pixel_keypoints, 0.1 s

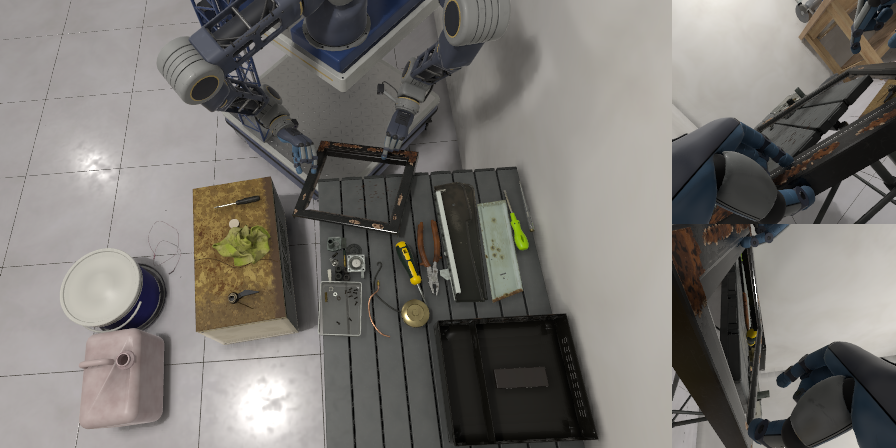R -79 -144 1141, 14 96 23, 73 5 -68, 24, tips 13 14 104, 13 65 106, 5 37 62, -8 34 56. L 134 -196 1170, -25 73 64, 22 -60 77, 14, tips 13 -21 104, 12 -58 106, 6 -38 53, -9 -36 47. Camera 1507, -5 -39 -92

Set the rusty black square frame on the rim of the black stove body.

R464355512465423513478422509t500500500i500500500m500500501r500500500 L563332500549389495547394504t505469487i506530487m500500500r500500501
